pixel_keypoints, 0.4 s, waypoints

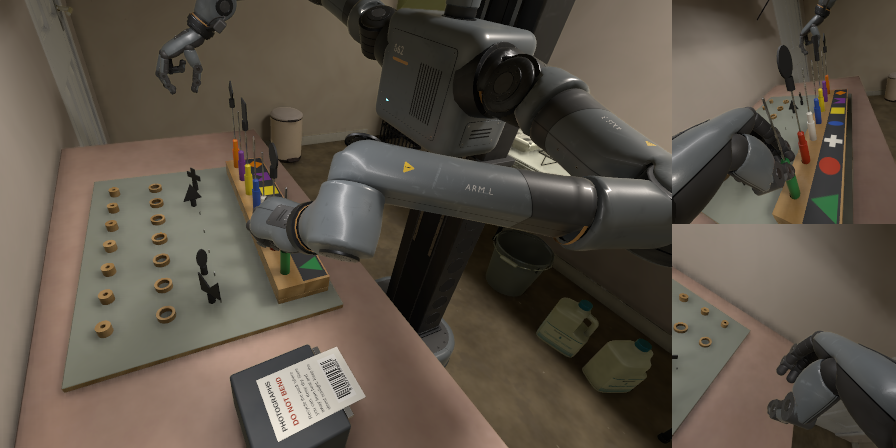R -390 -350 873, -10 79 60, -94 13 -32, 35, tips 16 21 123, 26 73 125, 6 72 125, -13 40 66. L -82 23 563, -5 43 90, 87 47 -18, 2, tips 16 -38 122, 24 -56 125, 6 -56 125, -14 -42 56. Base. Camera 1315, 10 -79 -60

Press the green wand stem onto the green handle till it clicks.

R339216500357294498338294501t500500500i500500500m500500500r500500499 L443476514454530512445523510t508467483i498522490m500522486r500499500 B500500500
